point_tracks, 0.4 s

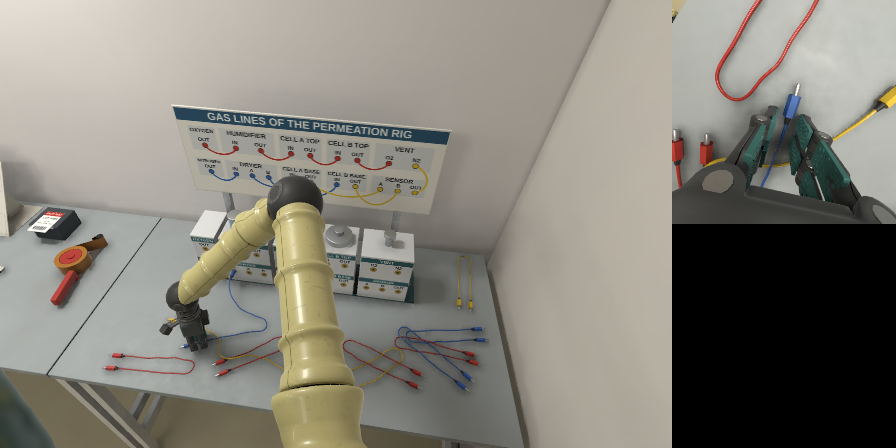R -437 369 1166, -7 74 67, -32 -65 69, 26. Camera 1945, 3 -73 -68
0: (189.8, 317.9, 1.086)
1: (197.6, 345.8, 1.150)
2: (196.7, 333.2, 1.182)

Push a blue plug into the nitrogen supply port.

0: (190.0, 318.5, 1.088)
1: (197.8, 344.8, 1.156)
2: (197.1, 335.0, 1.181)
